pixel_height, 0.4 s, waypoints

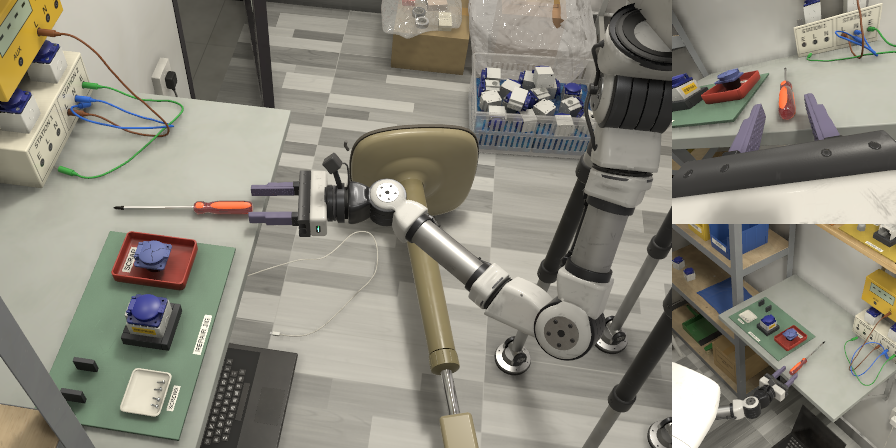R -134 1043 851, -100 2 0, 0 0 100, 50. Base. Camera 1066, 0 79 61, 100 0 0

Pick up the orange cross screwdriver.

R225207010 B500500500
